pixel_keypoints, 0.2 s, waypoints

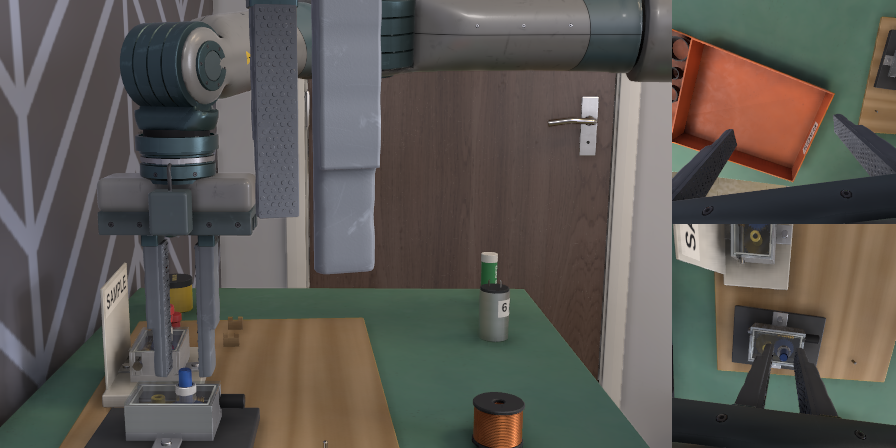R -135 122 721, 0 98 18, 100 0 -2, 27. L -15 -4 404, 0 98 18, -27 -17 95, 128. Base. Camera 338, 0 -98 -18

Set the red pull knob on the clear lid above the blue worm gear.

R342451539312641538380641538 L466129500 B500500500
